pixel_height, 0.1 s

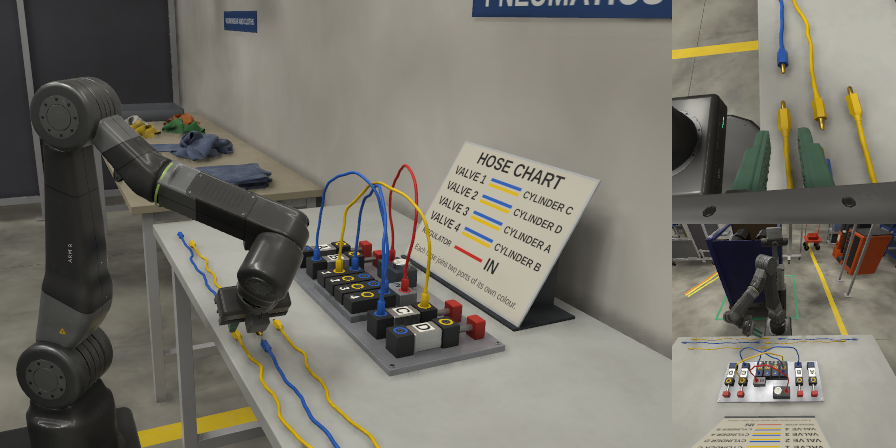R -153 502 1032, -28 71 65, 92 0 39, 24. Base. Camera 551, 0 30 95, 100 -2 0

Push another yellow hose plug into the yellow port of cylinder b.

R237324034499498499500 B500500500
